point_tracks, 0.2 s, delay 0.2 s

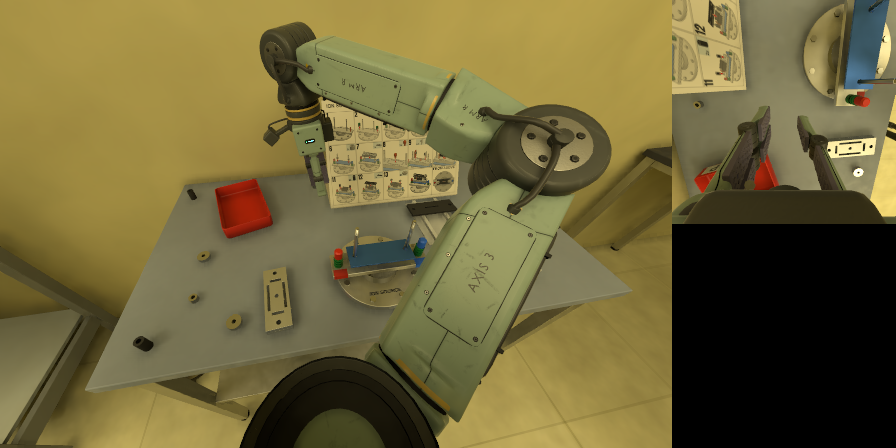R -37 -95 533, 14 70 71, 16 69 -71, 35. Base. Head 2 45. Camera 1329, 0 -70 -71
0: (307.3, 131.0, 0.448)
1: (317.6, 175.4, 0.552)
2: (320.2, 188.8, 0.513)
base: (0.000, 0.000, 0.000)
head: (0.031, 0.793)

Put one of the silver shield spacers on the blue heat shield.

0: (293.9, 131.9, 0.535)
1: (307.5, 169.0, 0.640)
2: (309.2, 180.2, 0.602)
